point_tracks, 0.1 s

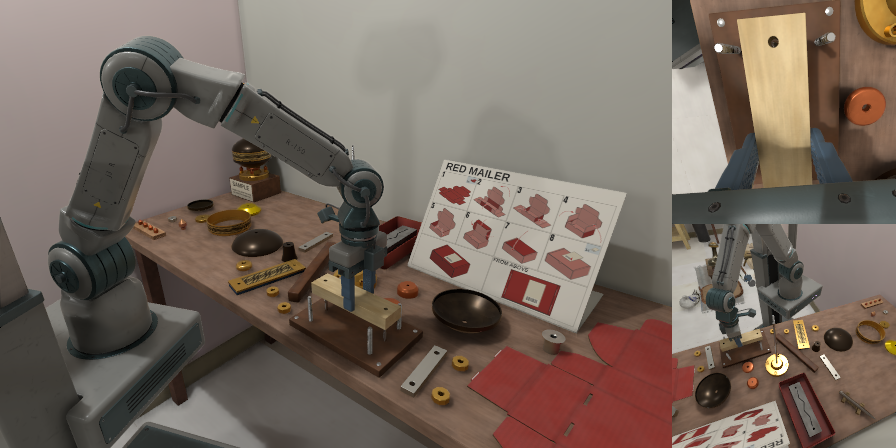R 43 138 787, 2 92 40, 67 -31 67, 47. Base. Camera 528, -3 -92 -40
0: (357.8, 238.5, 0.740)
1: (346.4, 303.8, 0.765)
2: (368.8, 288.7, 0.810)
base: (0.000, 0.000, 0.000)

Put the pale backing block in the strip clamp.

0: (357.5, 239.8, 0.741)
1: (347.9, 303.8, 0.770)
2: (366.8, 290.9, 0.808)
